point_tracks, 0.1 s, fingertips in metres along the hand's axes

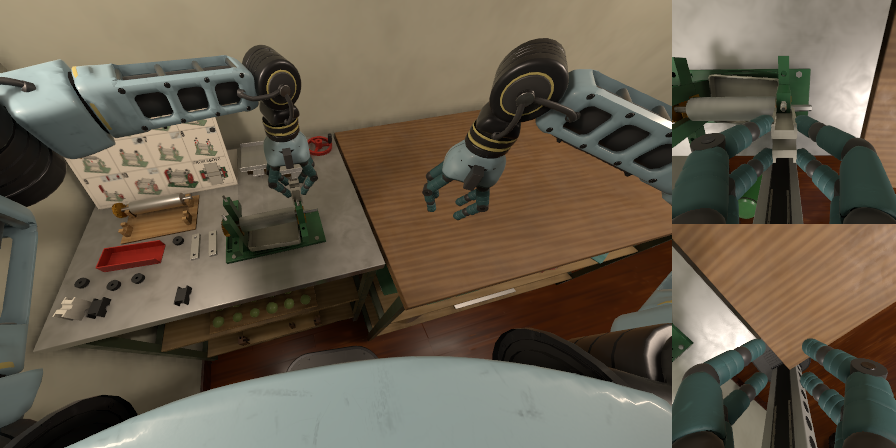R 219 -41 441, 0 55 83, 92 32 -21, 32, tips 19 -24 131, 19 24 131, -19 24 131, -19 -25 131. L -95 -88 509, -1 56 83, 97 -19 13, 17, tips 19 17 130, 19 -17 130, -19 -16 131, -19 17 131. Base. Head -8 56. Camera 558, 0 -56 -83
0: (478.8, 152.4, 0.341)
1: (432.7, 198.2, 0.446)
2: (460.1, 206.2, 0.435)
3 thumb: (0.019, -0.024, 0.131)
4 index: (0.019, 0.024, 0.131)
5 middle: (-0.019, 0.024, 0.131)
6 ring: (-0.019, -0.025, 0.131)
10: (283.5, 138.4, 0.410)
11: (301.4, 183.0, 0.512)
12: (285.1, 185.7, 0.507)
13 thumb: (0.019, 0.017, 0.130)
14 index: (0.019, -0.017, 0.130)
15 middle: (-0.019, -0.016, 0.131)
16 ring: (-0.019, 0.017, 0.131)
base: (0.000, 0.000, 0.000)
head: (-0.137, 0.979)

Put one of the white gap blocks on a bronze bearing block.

0: (478.8, 152.5, 0.341)
1: (432.8, 198.3, 0.446)
2: (460.0, 206.2, 0.435)
3 thumb: (0.019, -0.025, 0.131)
5 middle: (-0.019, 0.025, 0.131)
10: (284.8, 144.1, 0.420)
11: (298.9, 187.2, 0.522)
12: (289.3, 188.9, 0.518)
13 thumb: (0.019, 0.003, 0.125)
14 index: (0.019, 0.004, 0.121)
15 middle: (-0.019, 0.008, 0.120)
16 ring: (-0.019, -0.006, 0.120)
